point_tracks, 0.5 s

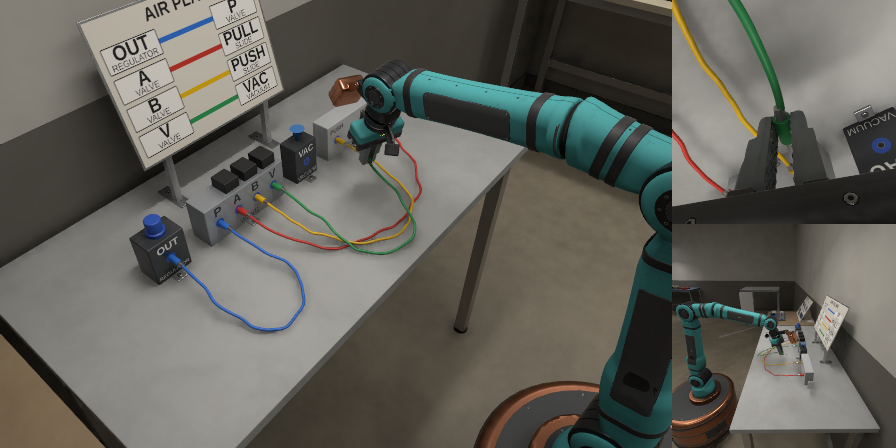R 72 -153 1237, -14 50 85, -87 35 -35, 13. Camera 1697, -1 -72 -69
0: (377.4, 121.2, 1.135)
1: (372.6, 153.8, 1.243)
2: (360.5, 158.2, 1.232)

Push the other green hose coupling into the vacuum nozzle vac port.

0: (338.9, 132.8, 1.156)
1: (329.4, 166.4, 1.258)
2: (323.7, 170.5, 1.246)
